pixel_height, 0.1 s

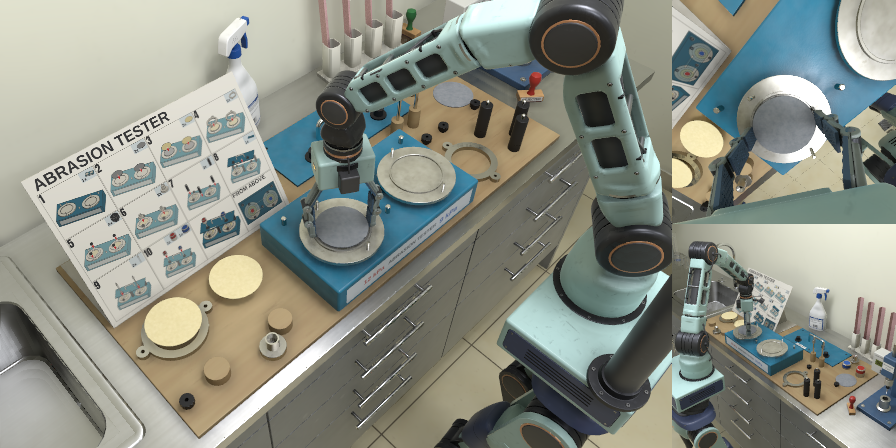R 21 882 751, 1 100 -1, 97 -1 24, 99. Base. Camera 1002, 1 76 65, 100 -1 0

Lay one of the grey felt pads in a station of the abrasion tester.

R341221119500500500513 B500500500
